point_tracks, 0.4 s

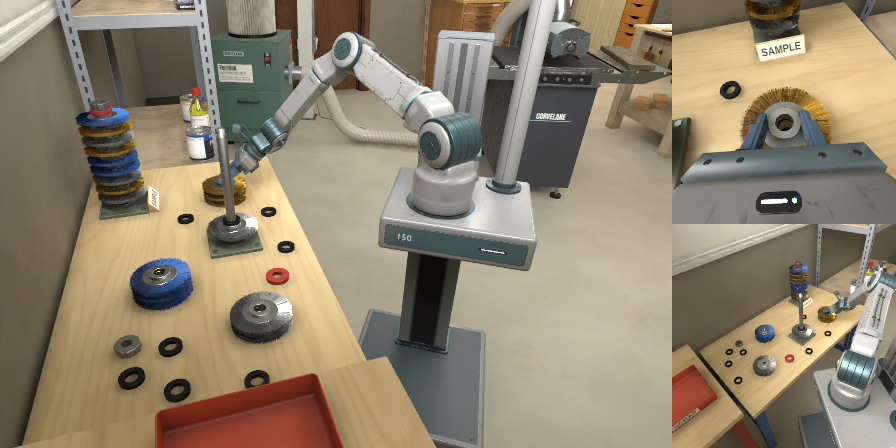R -358 -147 1497, -76 61 22, -17 -51 84, 47. Base. Camera 730, 1 -85 -52
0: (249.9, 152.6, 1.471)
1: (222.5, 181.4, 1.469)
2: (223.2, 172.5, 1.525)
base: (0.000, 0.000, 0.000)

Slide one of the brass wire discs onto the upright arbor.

0: (244.9, 131.5, 1.398)
1: (217.1, 162.1, 1.398)
2: (216.8, 154.7, 1.445)
